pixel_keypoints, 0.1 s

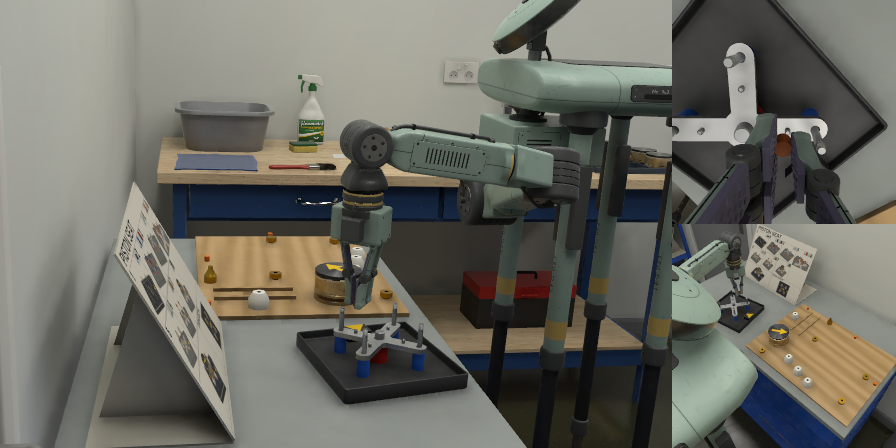R 34 114 1321, -5 96 26, -91 -15 38, 9. Base. Camera 1415, 5 -97 -25

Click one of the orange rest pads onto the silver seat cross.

R536505478538615480526613475 B500500500
